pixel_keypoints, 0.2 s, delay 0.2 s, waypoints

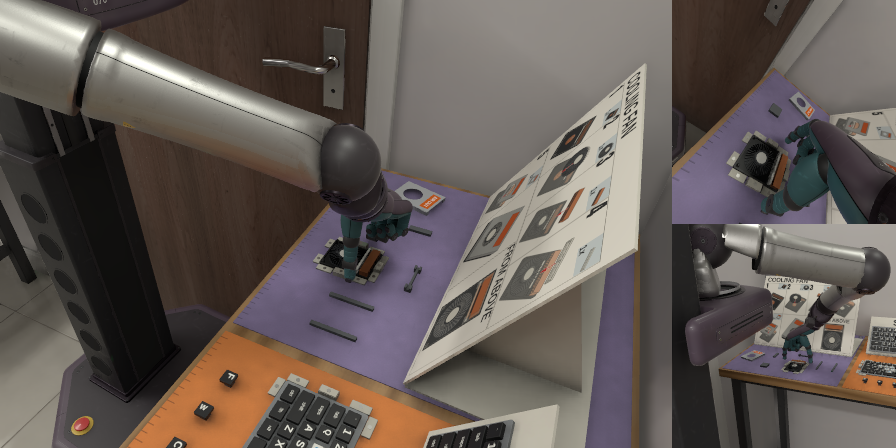R 41 38 723, -1 79 61, 44 -54 72, 59, tips 15 -3 125, 15 97 126, 6 44 74, -10 41 66, -22 40 59. Base. Camera 498, 2 -79 -61

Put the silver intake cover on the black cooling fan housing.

R553368523546505516546454527t500500500i500500500m500500500r500500500l500500500 B500501501
